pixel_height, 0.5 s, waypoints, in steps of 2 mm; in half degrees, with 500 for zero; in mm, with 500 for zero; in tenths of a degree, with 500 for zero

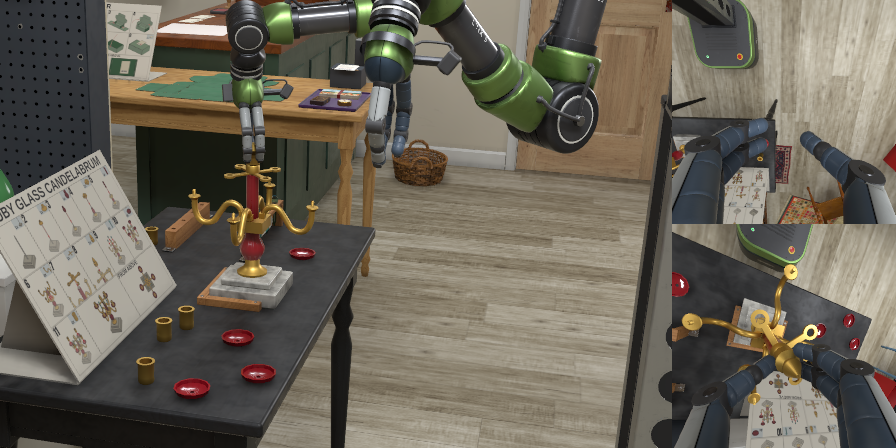R -140 474 1804, 10 95 -29, 18 -30 -94, 17, tips 0 -16 144, 12 18 146, -12 17 146. L 70 305 1211, -1 100 3, -29 3 -96, 34, tips 0 26 146, 12 -25 146, -12 -25 147. Base. Camera 1491, 1 32 95, 100 -3 0

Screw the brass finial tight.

R253154508506626502485t500506498i500492498m500493498 L383147593500500500501t500500500i500500500m500499500 B500500500
